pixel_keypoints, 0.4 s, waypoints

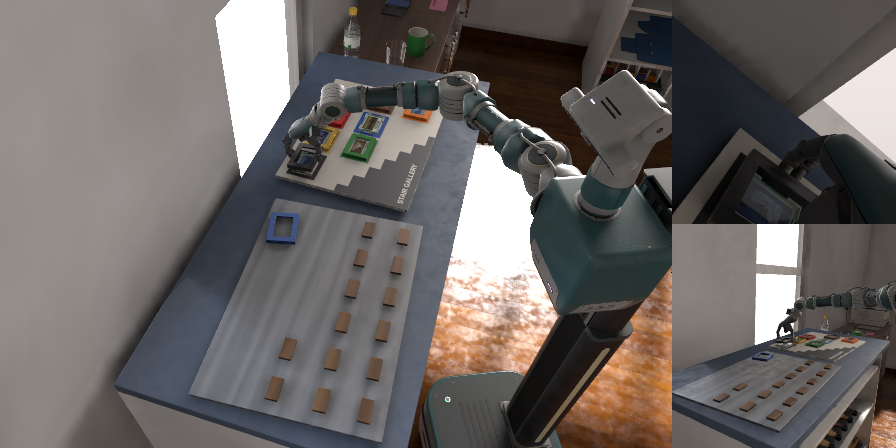R -89 -204 1629, 10 65 75, -94 -19 29, 71, tips 15 6 124, 24 91 125, 7 91 125, -10 42 56, -22 42 51. Base. Camera 1144, 1 -66 -75

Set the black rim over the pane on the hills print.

R463349502480399503457393501t501523498i499489500m500488499r500499501l500500500 B500500500
